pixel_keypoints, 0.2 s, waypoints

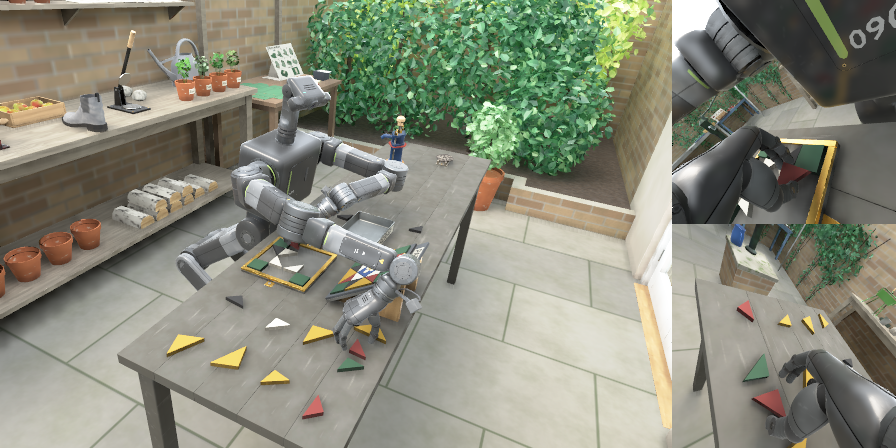R 53 290 1108, -7 87 49, -96 7 -27, 56, tips 15 12 124, 24 82 126, 7 82 126, -10 40 66, -22 39 59. L -143 55 1486, -36 86 36, 87 17 46, 22, tips 16 -26 124, 24 -62 126, 6 -63 125, -10 -43 56, -22 -42 51. Base. Camera 823, 7 -87 -48

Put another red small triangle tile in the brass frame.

R525618501532672500507677502t500503500i500498500m500498500l500500500 L469477501460524498453523503t501485496i499507498m500508497r500500500l500500500
